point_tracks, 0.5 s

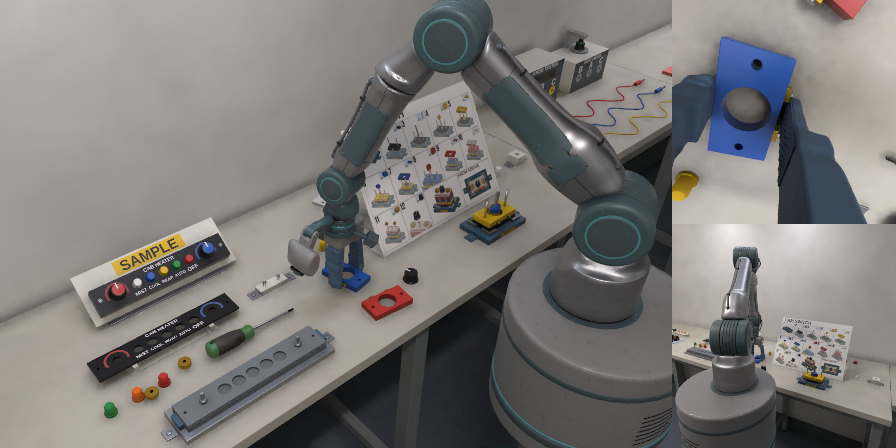R 2 122 1429, -3 83 56, -63 42 -66, 57. Base. Camera 956, 0 -81 -59
0: (337.9, 234.1, 1.362)
1: (347.1, 271.4, 1.454)
2: (324.6, 288.4, 1.403)
base: (0.000, 0.000, 0.000)

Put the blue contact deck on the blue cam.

0: (338.0, 227.5, 1.352)
1: (345.6, 266.6, 1.441)
2: (326.1, 281.1, 1.397)
